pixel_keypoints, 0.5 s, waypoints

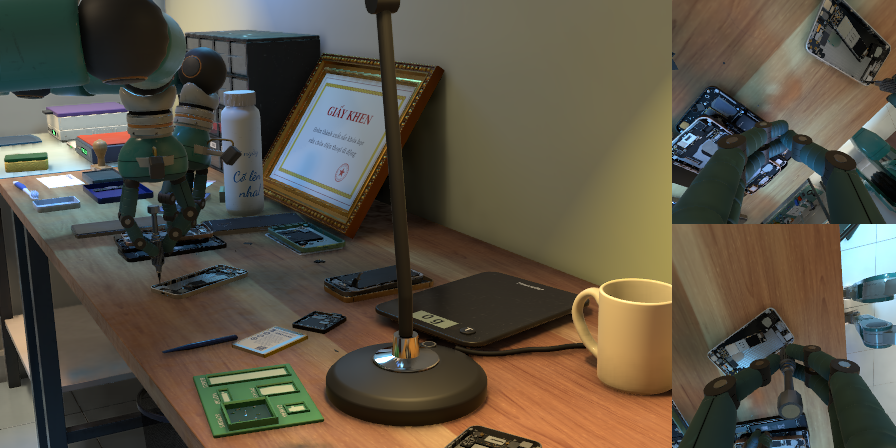R -238 26 1249, 2 97 24, -95 10 -29, 4, tips 0 -11 145, 12 10 146, -12 11 146. L -242 1 1399, -17 98 0, -34 -6 -94, 0, tips 0 5 145, 12 -3 147, -12 -5 146. Base. Camera 391, -2 -97 -25

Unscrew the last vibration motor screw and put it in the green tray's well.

R316398502325526506320531497t500521489i500486494m500482492 L355382499338498500344499500t500498500i500502499m500501499 B501500500
